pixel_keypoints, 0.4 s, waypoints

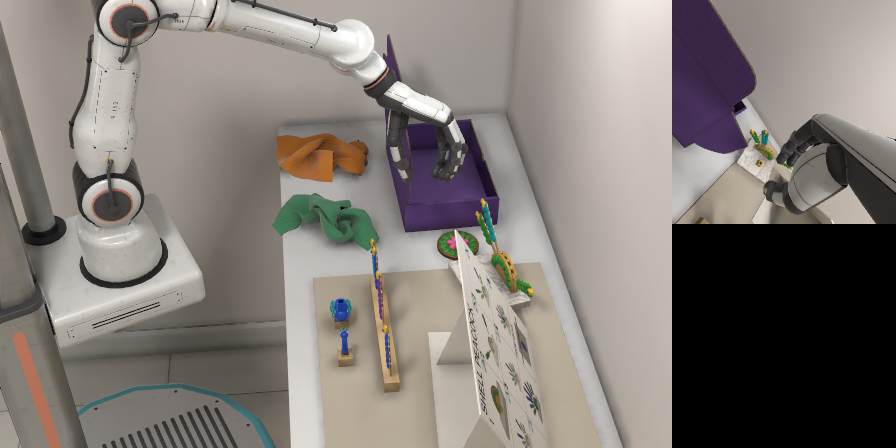R 170 -102 1947, 7 94 33, 98 -13 16, 40, tips 30 37 177, 29 93 178, 6 102 178, -17 103 172, -39 106 155. Base. Camera 1440, -3 -77 -64

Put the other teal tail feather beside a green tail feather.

R534384532523477516557472511t500500500i499501499l500500500 B500500500
